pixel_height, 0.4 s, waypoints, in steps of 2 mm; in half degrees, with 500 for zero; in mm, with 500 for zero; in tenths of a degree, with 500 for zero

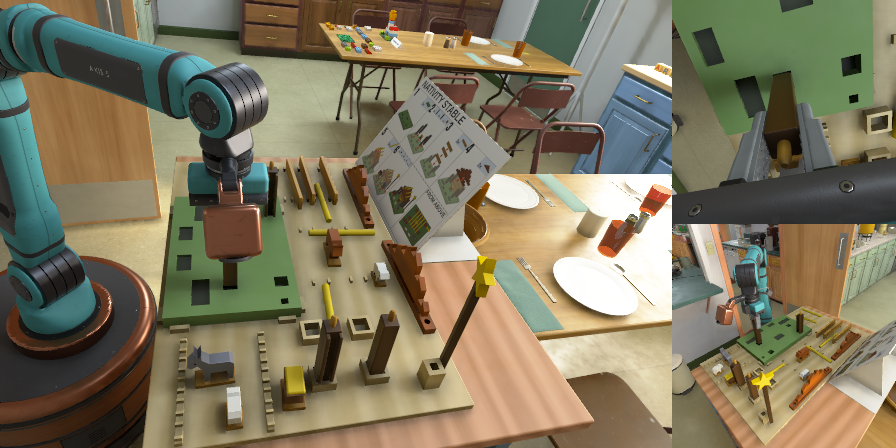R -109 456 545, 0 100 0, 98 0 22, 23. Base. Camera 1530, 8 60 80, 99 -14 0

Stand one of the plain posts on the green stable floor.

R229243527500499500477 B500500500
